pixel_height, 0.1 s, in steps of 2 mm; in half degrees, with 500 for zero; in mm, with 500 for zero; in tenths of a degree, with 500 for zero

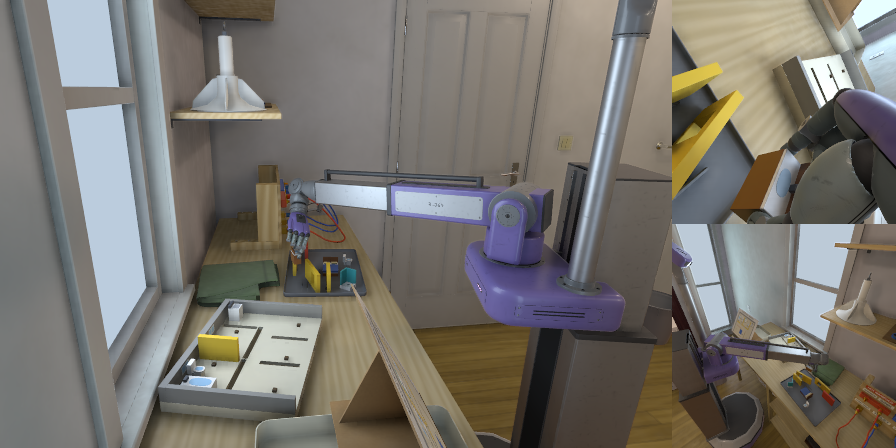R -126 539 1364, -25 97 -8, 30 0 -95, 28, tips 15 13 122, 15 79 123, 6 34 79, -8 30 72, -17 31 64. Base. Camera 1471, 0 30 95, 100 -1 0

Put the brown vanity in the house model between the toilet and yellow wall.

R297251465500500500486t499503500i500495500m500500500r500500499l501500500 B500500500
